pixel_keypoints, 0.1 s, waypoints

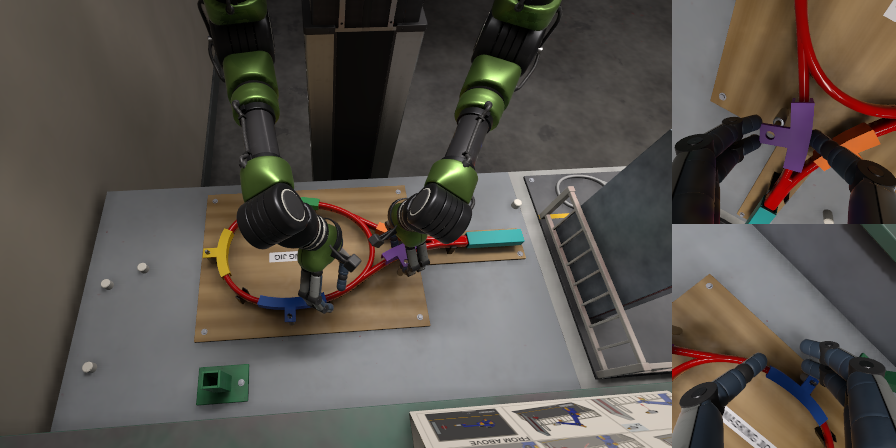R -7 128 703, 17 79 59, -61 55 -57, 34, tips 0 -26 145, 12 25 146, -12 25 147. L 142 67 814, 6 59 80, -43 -71 56, 46, tips 0 33 145, 12 -30 146, -12 -30 147. Base. Camera 825, 2 -46 -89

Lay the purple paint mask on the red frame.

R484528501504589498487616503t500500500i500500500m500500500 L569502529559537520571564530t500492498i500506499m500507499 B500500500
